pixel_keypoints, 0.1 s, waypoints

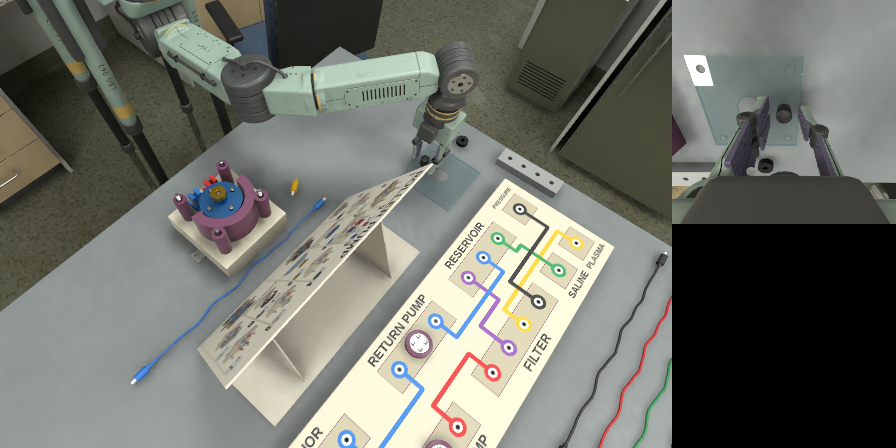R 199 -147 942, -2 47 88, -76 -58 29, 37. Base. Camera 783, 3 -47 -88

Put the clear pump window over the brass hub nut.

R601346503599411503578390503 B500500500
